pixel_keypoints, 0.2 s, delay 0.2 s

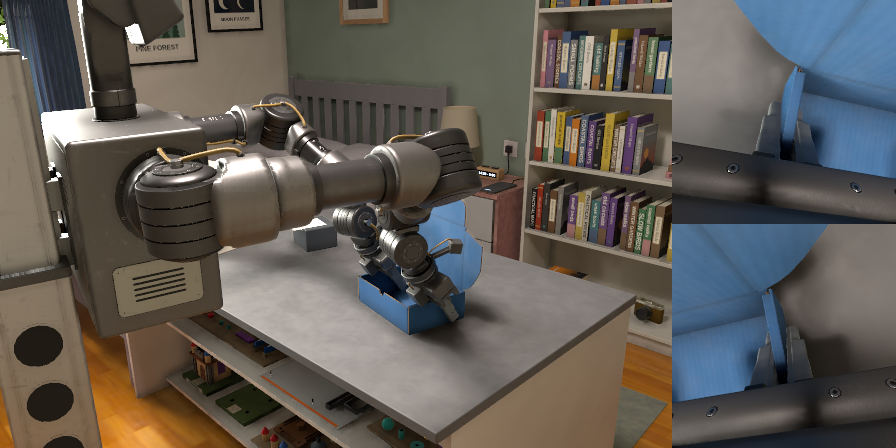R 234 184 1263, 51 69 51, 47 26 -84, 8. L 146 137 1421, 51 70 51, 48 26 -84, 8. Base. Camera 1209, -3 -95 -31

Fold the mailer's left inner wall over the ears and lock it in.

R585576501608629497615635502 L538534502566588503561583499 B500500500
